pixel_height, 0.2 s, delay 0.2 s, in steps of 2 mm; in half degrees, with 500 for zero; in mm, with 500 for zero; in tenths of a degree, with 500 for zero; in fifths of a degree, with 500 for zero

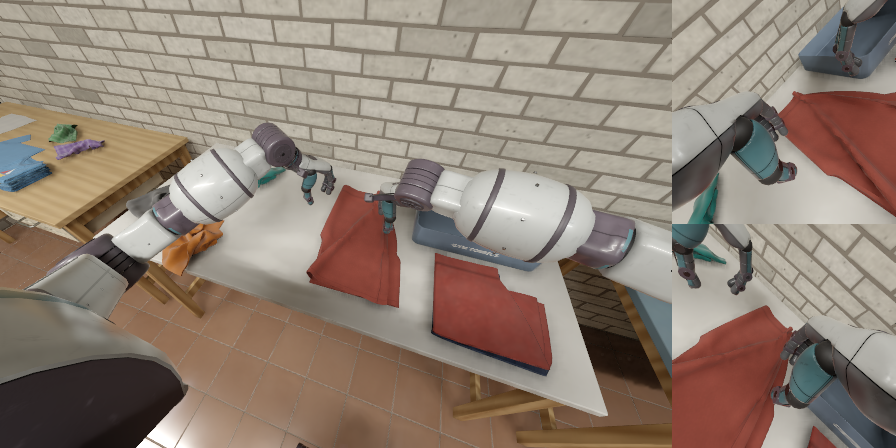R 150 528 497, -1 100 0, 3 0 100, 54, tips 21 21 153, 30 96 154, 6 95 155. L -57 527 609, 1 100 0, -67 1 -74, 54, tips 21 -21 153, 30 -95 154, 5 -95 155. Base. Head 22 48. Camera 1490, 0 74 67, 100 0 0

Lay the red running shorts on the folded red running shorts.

R385218481500500500501t500500500i500500500m500500500 L318194481500500500501t500500500i500501500m500500500 B499460516 E499500
